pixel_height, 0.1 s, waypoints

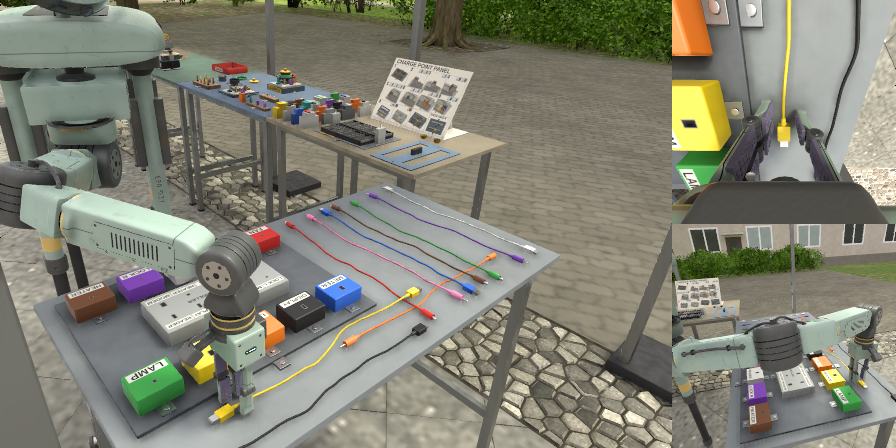R -132 602 563, 0 100 0, 67 0 -74, 29. Base. Camera 628, 2 46 89, 100 -3 0

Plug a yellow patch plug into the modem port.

R229401021500497500500 B500500500
